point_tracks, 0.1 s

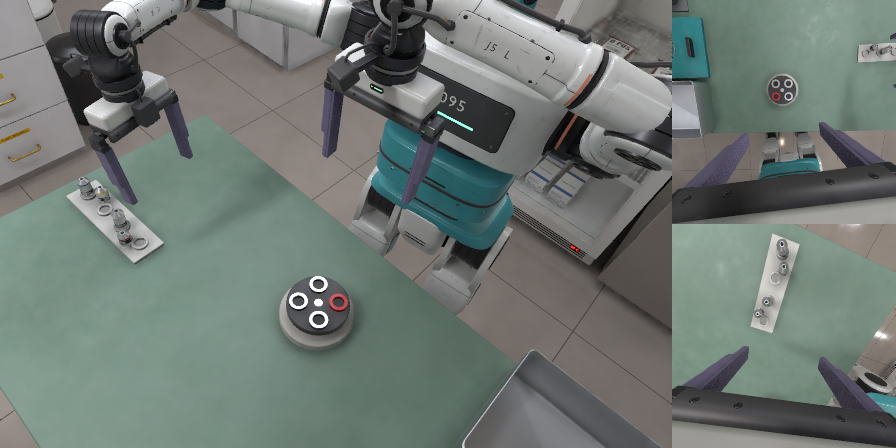R -319 -92 873, 4 67 74, 52 -65 56, 128. L 47 -78 699, -10 62 78, -80 -51 31, 128. Base. Camera 824, 10 -62 -78
0: (134.1, 115.8, 0.785)
1: (126.1, 197.2, 0.832)
2: (185.9, 148.7, 0.914)
10: (382.2, 100.2, 0.606)
11: (326.6, 144.6, 0.722)
12: (411.5, 193.8, 0.677)
base: (0.000, 0.000, 0.000)

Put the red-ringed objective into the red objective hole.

0: (127.4, 112.2, 0.773)
1: (112.8, 191.7, 0.824)
2: (178.8, 146.2, 0.904)
10: (382.2, 100.3, 0.606)
11: (326.6, 144.6, 0.722)
12: (411.5, 193.8, 0.677)
